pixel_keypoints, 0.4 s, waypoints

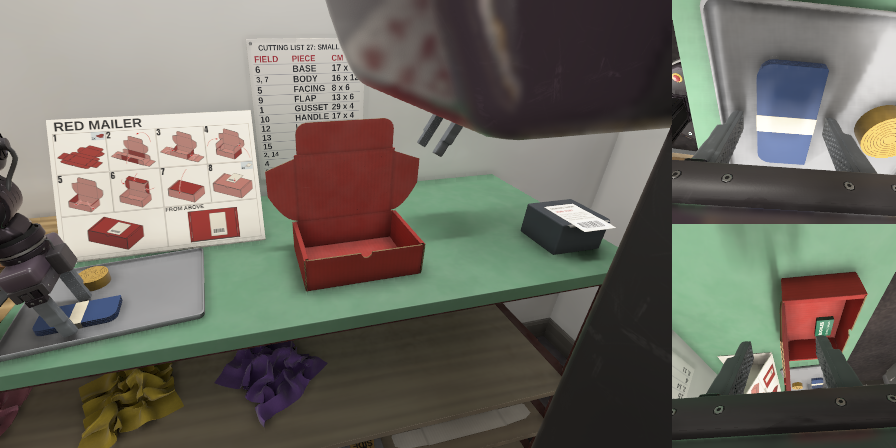R 202 -167 759, -48 82 31, 25 46 -85, 62. L -434 143 597, 20 82 53, -32 -45 83, 78. Base. Camera 434, 0 -88 -48

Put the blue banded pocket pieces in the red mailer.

R627302500585373500603389500 L194544502249601502232659502 B500500500
